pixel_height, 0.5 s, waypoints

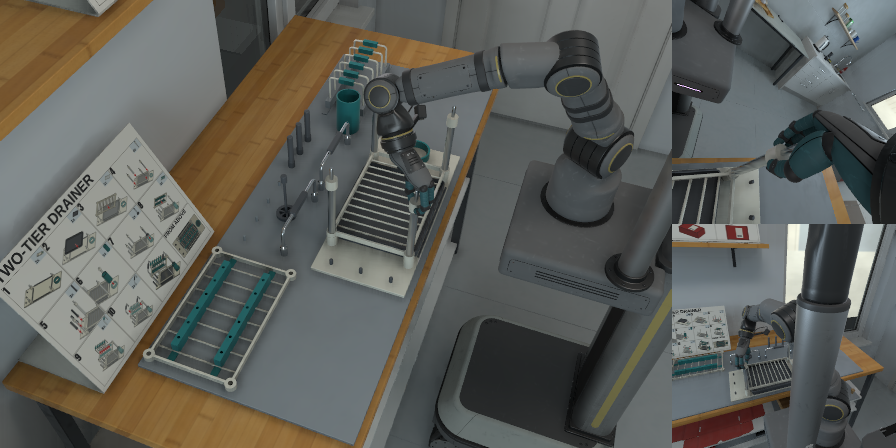R 150 941 910, 0 100 0, 49 0 -87, 17, tips 13 24 104, 20 54 105, 5 54 105. Base. Camera 1141, 0 74 67, 100 0 0

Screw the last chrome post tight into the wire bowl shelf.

R415202201501593500485t501512497i499494498m501493497 B500500500
